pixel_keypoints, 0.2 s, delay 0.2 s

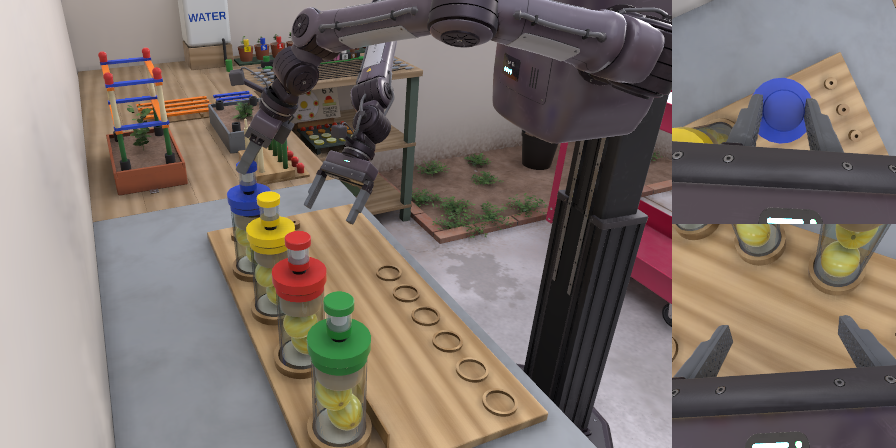R -12 -30 1255, -43 89 -14, -79 -30 54, 104. L -173 -120 1143, -49 72 49, 14 -49 86, 40. Base. Camera 727, -1 -87 -49

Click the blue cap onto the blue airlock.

R517404500 L437331499415395503405417495 B500500500
